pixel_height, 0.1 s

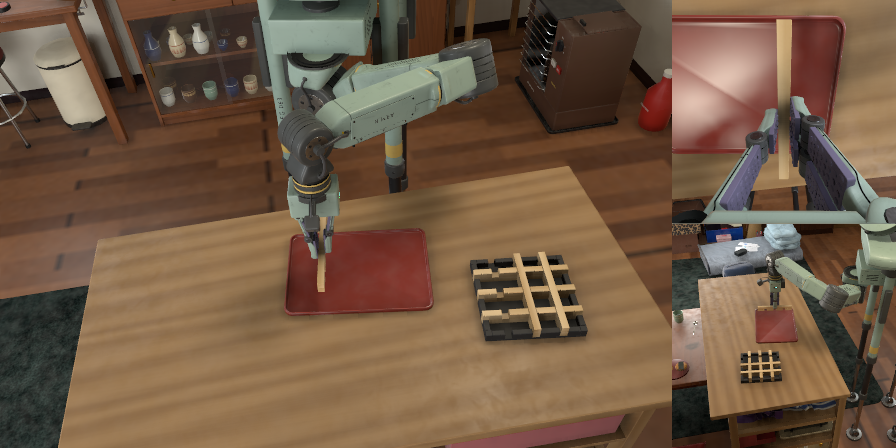R -97 820 745, -1 100 0, -100 0 1, 11. Base. Camera 906, -6 72 69, 100 8 0

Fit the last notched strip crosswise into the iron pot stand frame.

R324243087500500500489 B500500500
